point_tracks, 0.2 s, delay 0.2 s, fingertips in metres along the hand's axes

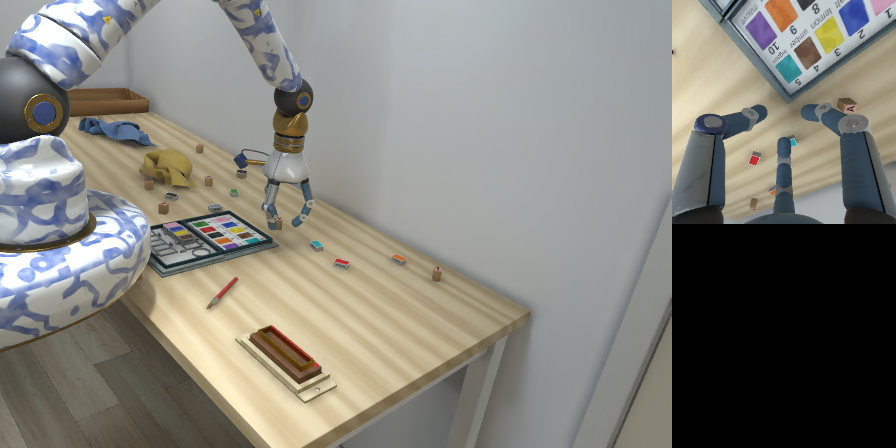R -113 -11 1122, -13 91 39, 43 -30 85, 45, tips 0 -30 147, 27 15 147, -26 15 146. Base. Camera 517, 12 -91 -40
0: (285.8, 162.1, 1.075)
1: (271.7, 222.4, 1.095)
2: (287.8, 213.3, 1.150)
3 thumb: (0.000, -0.030, 0.147)
4 index: (0.027, 0.015, 0.147)
5 middle: (-0.026, 0.015, 0.146)
base: (0.000, 0.000, 0.000)

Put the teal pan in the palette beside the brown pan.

0: (324.5, 167.6, 1.100)
1: (315.5, 227.8, 1.117)
2: (318.7, 216.2, 1.177)
4 index: (0.026, 0.015, 0.147)
5 middle: (-0.026, 0.015, 0.147)
